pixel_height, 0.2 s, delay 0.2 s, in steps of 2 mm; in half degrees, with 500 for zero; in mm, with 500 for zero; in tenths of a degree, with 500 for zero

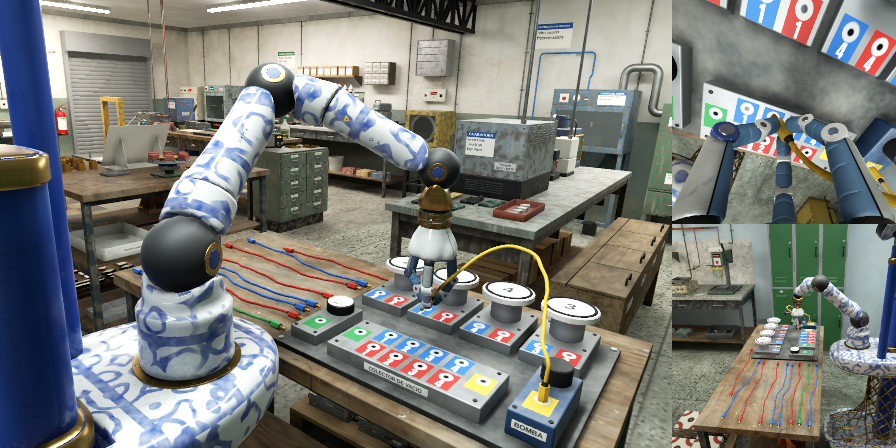R 187 376 847, 2 100 2, 66 1 -75, 10, tips 0 -14 143, 10 4 144, -12 7 144. Base. Camera 1363, 1 26 96, 100 -3 0

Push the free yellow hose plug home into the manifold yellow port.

R454318491464491469491t500513492i474490481m524489483 B500500500
